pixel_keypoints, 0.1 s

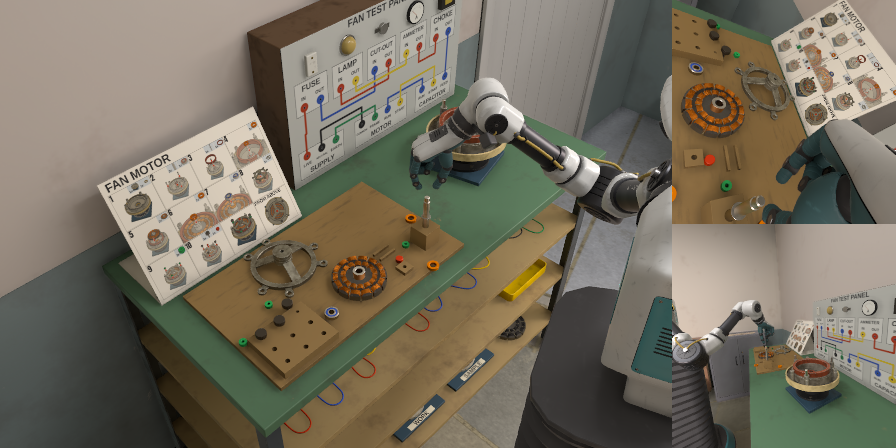R 196 -86 1455, -1 75 66, -100 3 -5, 11, tips 15 28 124, 16 65 125, 6 44 74, -10 40 65, -21 39 59. Base. Camera 1098, -4 -74 -67

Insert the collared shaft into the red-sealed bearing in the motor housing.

R595370500598438500580439500t500498501i500502501m500500501r500500500l500500501 B500500500
